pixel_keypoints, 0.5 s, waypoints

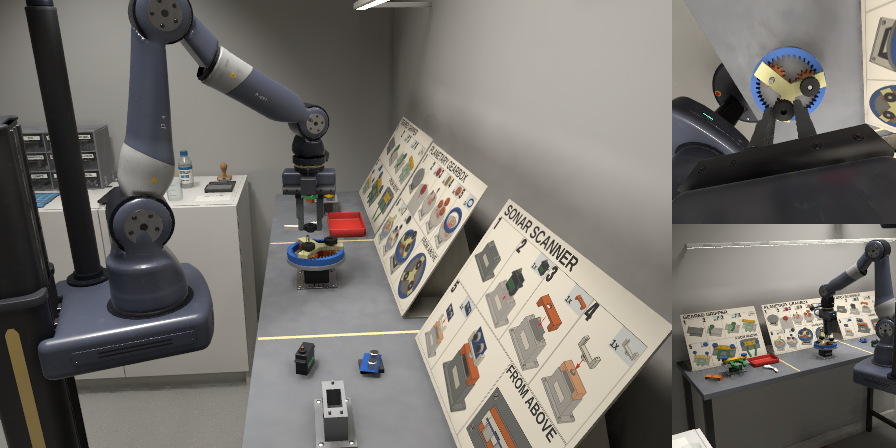R -56 1 1171, 0 95 32, 100 0 -1, 29. Base. Camera 529, -1 -94 -33

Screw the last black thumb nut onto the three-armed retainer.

R471425533463503531480502535 B500500500
